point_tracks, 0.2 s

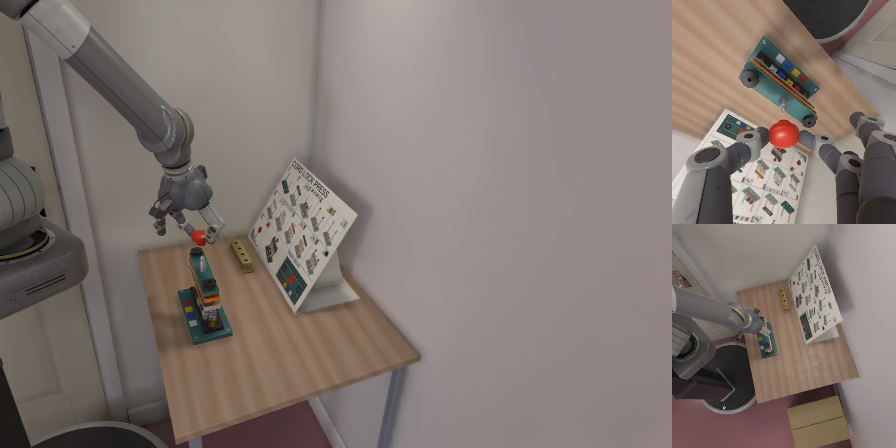R -321 20 1028, 2 73 69, -90 -29 34, 35, tips 0 -30 175, 30 94 176, 0 28 177, -30 97 176. Base. Camera 1543, 9 -88 -46
0: (185.7, 192.1, 0.946)
1: (208.1, 235.0, 1.019)
2: (189.6, 228.1, 1.038)
3: (0.000, -0.030, 0.175)
4: (0.030, 0.094, 0.176)
5: (0.000, 0.028, 0.177)
6: (-0.030, 0.097, 0.176)
base: (0.000, 0.000, 0.000)

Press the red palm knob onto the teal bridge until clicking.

0: (185.8, 191.8, 0.946)
1: (205.7, 233.8, 1.021)
2: (192.0, 228.7, 1.035)
3: (0.000, -0.002, 0.164)
5: (0.000, -0.016, 0.156)
6: (-0.030, 0.098, 0.175)
